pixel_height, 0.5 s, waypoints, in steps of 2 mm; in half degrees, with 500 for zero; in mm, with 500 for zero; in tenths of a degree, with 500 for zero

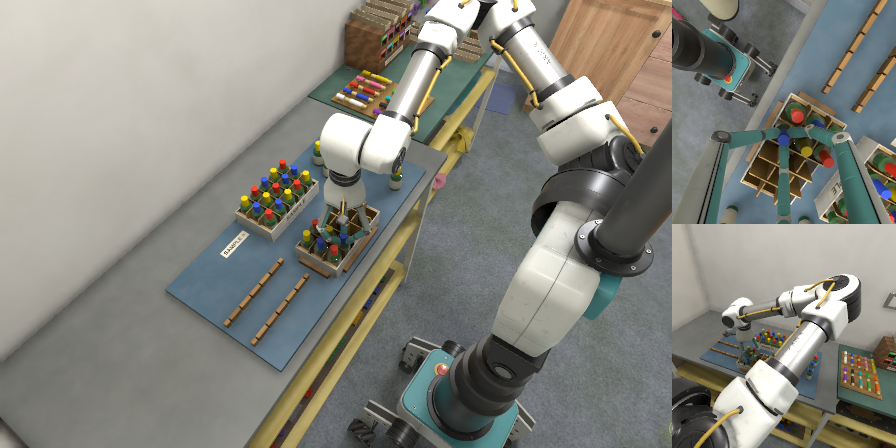R 14 758 528, 0 100 0, -83 0 55, 12, tips 0 -13 198, 11 6 198, -10 6 198. Base. Camera 1666, 0 80 60, 100 0 0

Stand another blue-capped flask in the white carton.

R342231463500500500507t500497500i504502500m496502500 B500500500
